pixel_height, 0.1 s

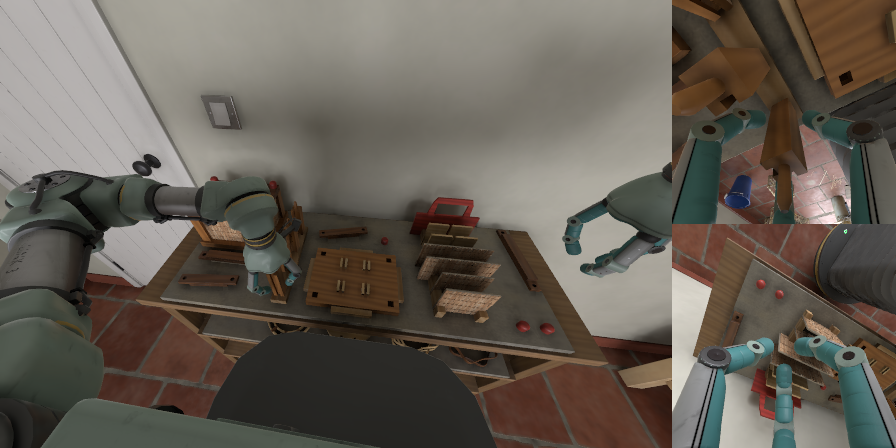R 418 302 216, 0 100 0, -99 0 13, 26, tips 0 -21 146, 18 10 146, -18 10 146. L -144 477 279, 0 100 0, 99 0 -12, 43, tips 0 30 147, 26 -15 146, -25 -15 147. Base. Camera 568, 0 72 70, 100 0 0

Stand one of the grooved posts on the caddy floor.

R590257266500500500501t500500500i500500500m500500500 L275278091500500500495t500495500i496502500m505503500 B500500500
